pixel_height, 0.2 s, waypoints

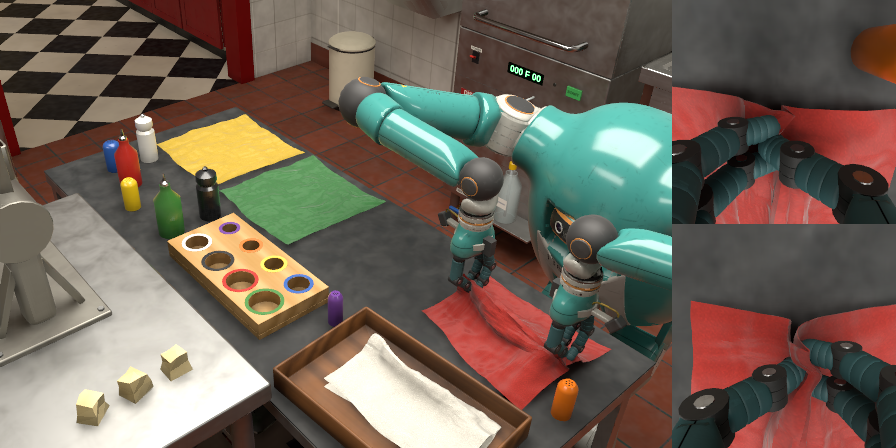R 243 852 1014, 0 100 1, 78 0 63, 0, tips 0 6 141, 12 17 144, -12 16 145. L 375 852 847, -1 100 0, -78 -1 -62, 0, tips 0 -7 140, 12 -11 144, -12 -7 145. Base. Camera 902, 0 57 82, 100 0 0

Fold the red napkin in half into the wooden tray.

R465286052500500500500t500519487i500485494m500478491 L560352052500500500500t500483488i500517492m500518491
